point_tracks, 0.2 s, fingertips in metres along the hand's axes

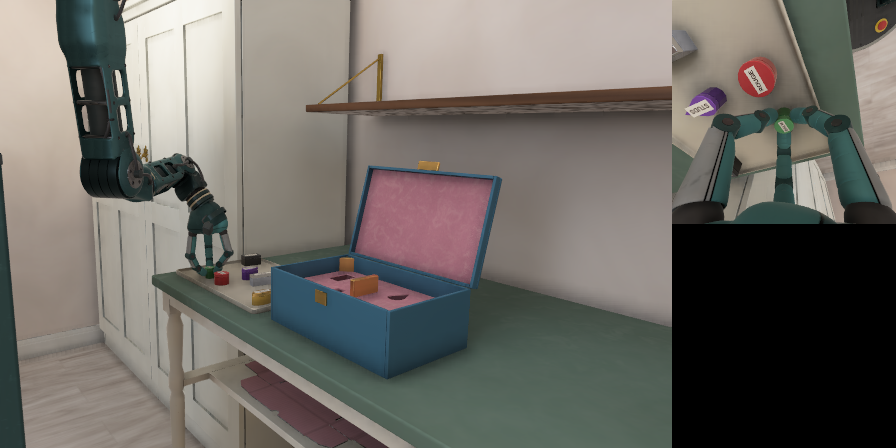R -302 106 1242, -1 97 23, -96 -7 26, 18, tips 0 -17 152, 15 9 152, -16 9 152. Base. Camera 349, 2 -99 -17
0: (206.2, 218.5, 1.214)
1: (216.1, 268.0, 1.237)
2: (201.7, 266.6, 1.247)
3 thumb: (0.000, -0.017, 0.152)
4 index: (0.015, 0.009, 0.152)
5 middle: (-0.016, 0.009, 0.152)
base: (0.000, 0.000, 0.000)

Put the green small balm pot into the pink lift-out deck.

0: (206.7, 214.3, 1.213)
1: (213.9, 263.7, 1.237)
2: (204.9, 262.8, 1.244)
3 thumb: (0.000, -0.010, 0.148)
4 index: (0.003, 0.002, 0.146)
5 middle: (-0.005, 0.003, 0.147)
